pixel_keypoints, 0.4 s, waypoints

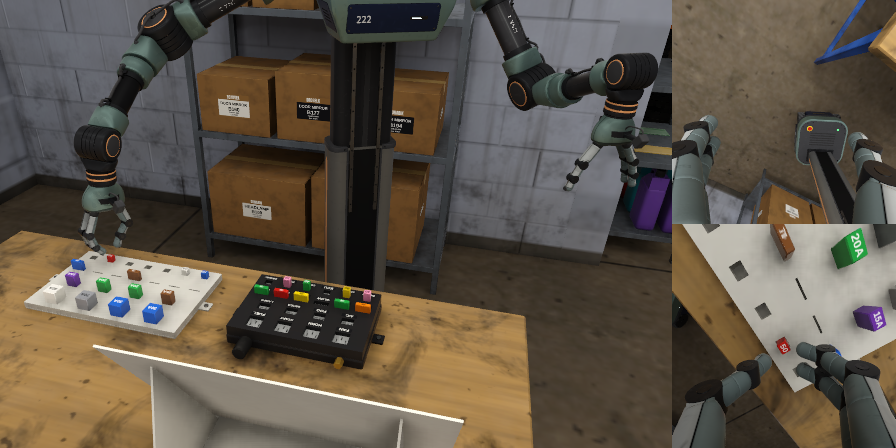R -515 45 1216, -8 91 41, -65 26 -71, 24, tips 0 -21 146, 12 20 147, -12 20 147. L 569 -92 1160, -1 87 49, -97 11 -22, 126, tips 0 75 145, 12 -74 147, -12 -74 147. Base. Camera 678, 1 -87 -48

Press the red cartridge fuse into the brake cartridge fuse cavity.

R269457502282526502264534502t500500500i500500500m500500500 L775355500731440500789431500 B500500500
